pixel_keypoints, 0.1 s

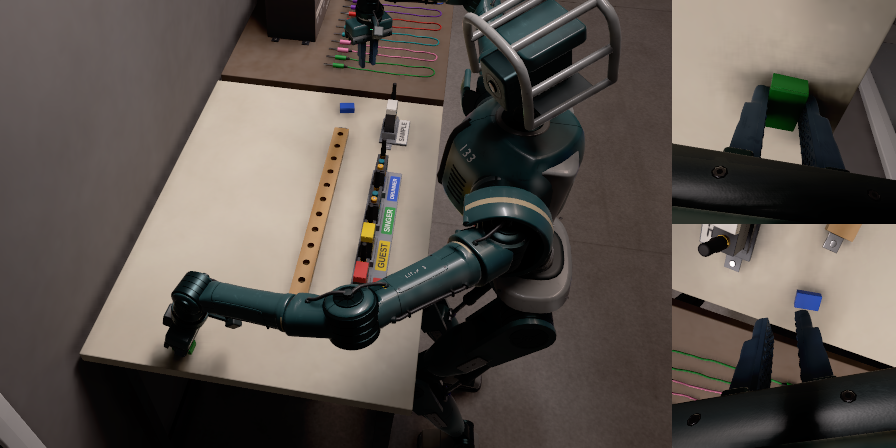R 81 -425 1637, 0 66 75, -91 31 -28, 19. L -309 244 1277, -27 58 77, -27 72 -64, 25. Base. Camera 1995, 1 -66 -75

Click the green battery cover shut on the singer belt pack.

R532194500537253500523258500 L354628495348676502352664489
